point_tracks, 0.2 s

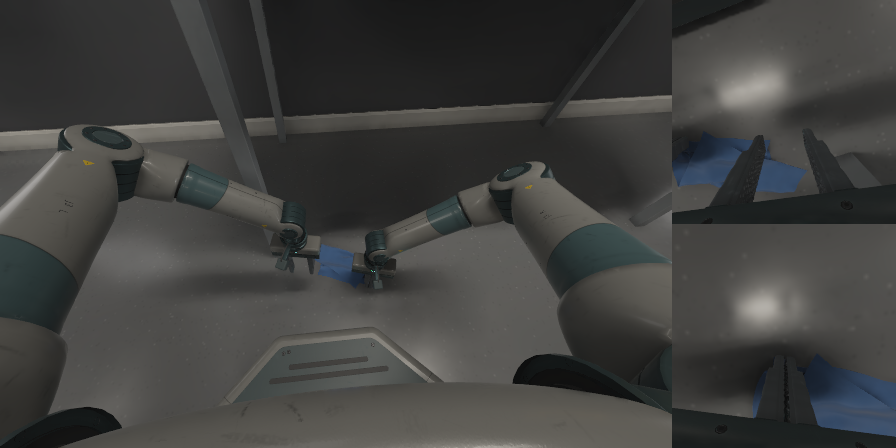R 114 208 912, -1 58 82, -98 -15 10, 2. L -107 140 816, 0 57 82, -100 -7 5, 51. Base. Head -6 54. Camera 884, 0 -58 -82
0: (371.8, 267.4, 0.814)
1: (370.8, 283.0, 0.911)
2: (364.5, 281.9, 0.913)
10: (296.3, 248.7, 0.718)
11: (289.8, 266.6, 0.818)
12: (312.2, 268.5, 0.815)
base: (0.000, 0.000, 0.000)
head: (-0.099, 0.949)

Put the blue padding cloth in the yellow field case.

0: (371.8, 267.5, 0.814)
1: (370.5, 283.0, 0.911)
2: (364.8, 282.0, 0.913)
10: (307.7, 247.6, 0.748)
11: (300.6, 264.7, 0.849)
12: (321.2, 267.3, 0.843)
